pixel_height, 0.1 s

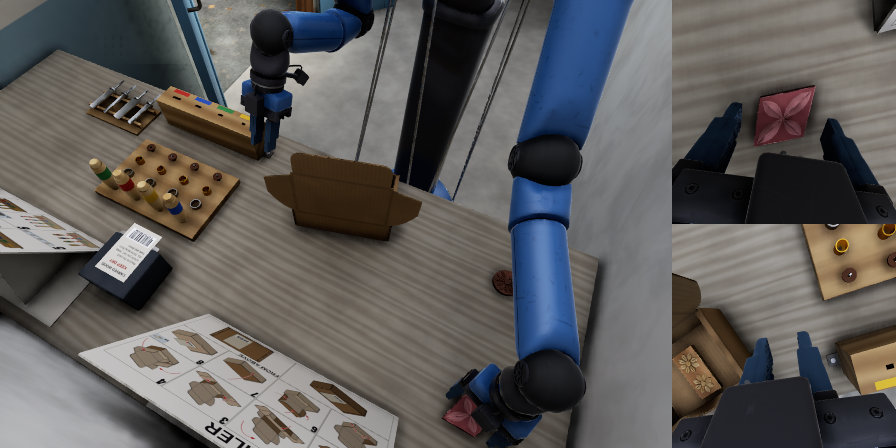R -165 620 578, -20 93 -30, -82 1 57, 28. L 229 732 53, -14 98 -10, -61 0 79, 82. Base. Camera 770, -1 86 51, 100 1 0

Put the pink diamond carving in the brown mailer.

R262140150 L471414023499499500500 B500500500
